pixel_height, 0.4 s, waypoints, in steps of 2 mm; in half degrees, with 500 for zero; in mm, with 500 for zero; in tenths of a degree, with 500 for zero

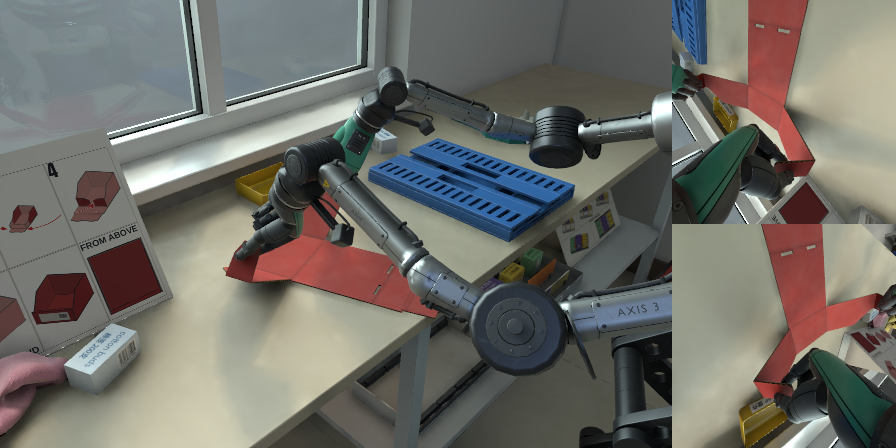R 0 502 1058, -41 63 67, -33 58 -75, 0, tips 16 40 123, 17 52 124, 7 45 63, -10 43 56, -22 42 51. L -138 496 741, -79 60 -9, -34 -55 -76, 0, tips 14 -38 124, 17 -50 125, 7 -45 63, -10 -43 56, -22 -42 51. Base. Camera 1410, 0 51 86, 100 0 0

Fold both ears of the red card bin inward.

R338165460509499497500t503523490i505478488m500500500r500499500l500500500 L257242462489501505500t504473488i506527485m500501501r500499500l501501501 B500500500
